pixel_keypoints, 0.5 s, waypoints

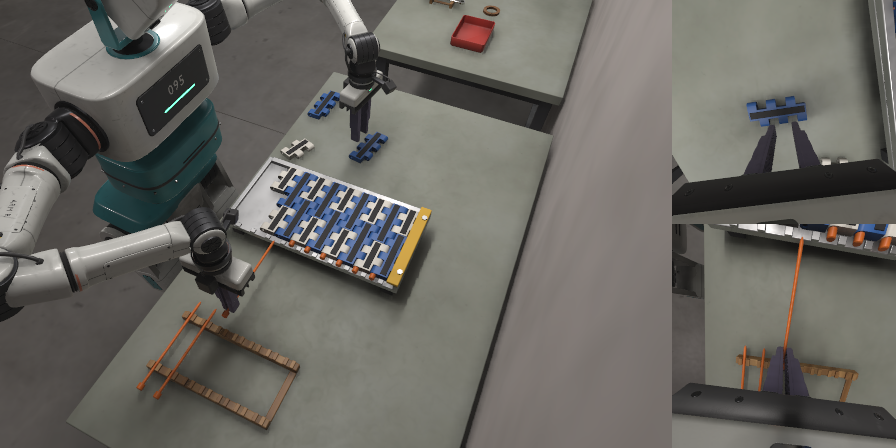R -218 165 1012, 0 60 80, 90 34 -26, 5. L 64 -249 1325, 0 59 80, -57 66 -49, 29. Base. Camera 1827, 0 -59 -80

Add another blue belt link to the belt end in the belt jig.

R384571502392612501400618503 L524315508 B501500500
